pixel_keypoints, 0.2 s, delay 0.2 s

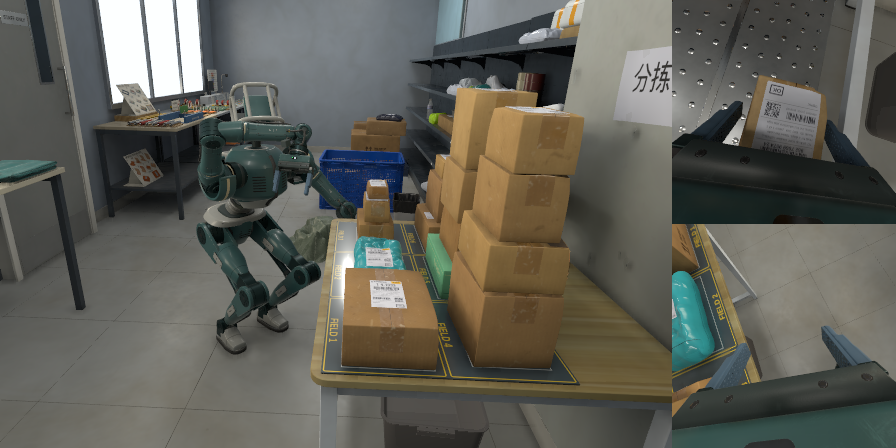R -153 -115 1478, -16 96 -24, -97 -11 22, 100. L 182 402 2101, 55 78 29, 1 34 -94, 110. Base. Camera 1307, 3 -94 -34

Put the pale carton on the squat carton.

L523596500538633503535614497 B500500500
